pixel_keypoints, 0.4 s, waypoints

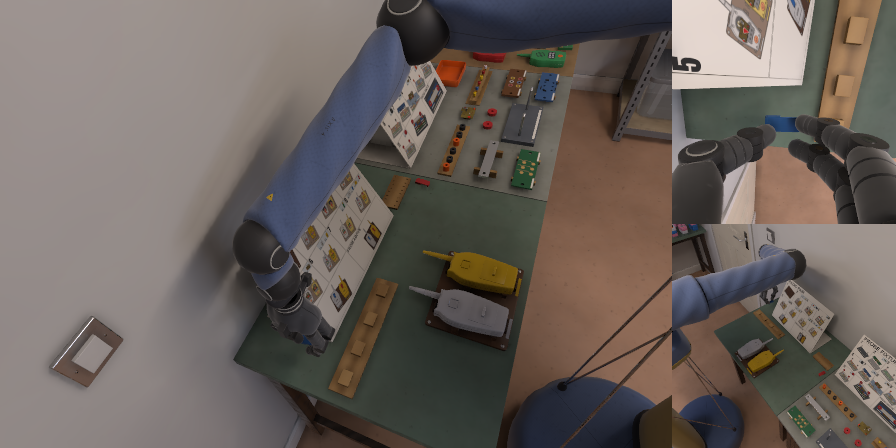R -67 256 930, 13 62 78, 92 23 -33, 17, tips 0 -21 177, 15 22 178, -15 16 177. Base. Camera 979, -15 -61 -78

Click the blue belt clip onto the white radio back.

R517609504519645501529650506t500504499i500495498m500500500 B500500500
